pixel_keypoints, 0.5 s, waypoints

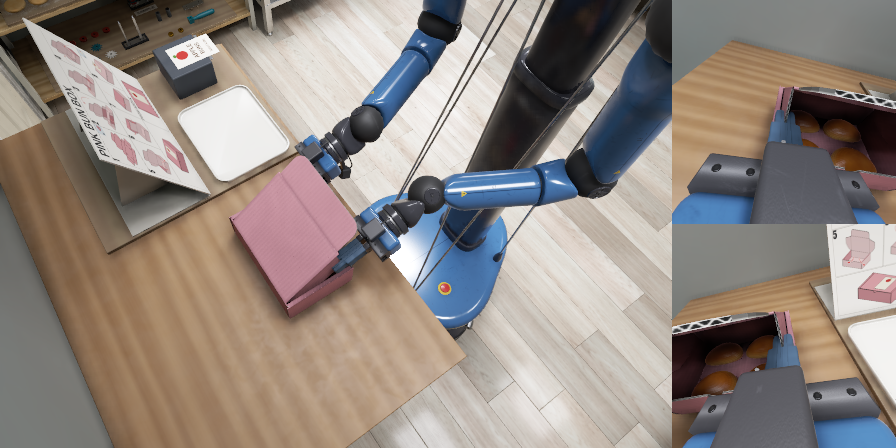R -116 -77 1004, -80 60 2, -54 -74 39, 2. L 2 80 928, -79 61 1, -58 -75 33, 2. Base. Camera 1866, 2 -45 -89

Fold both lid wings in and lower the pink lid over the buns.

R490394500446449501443441499 L551499500498545503508566497 B500500500
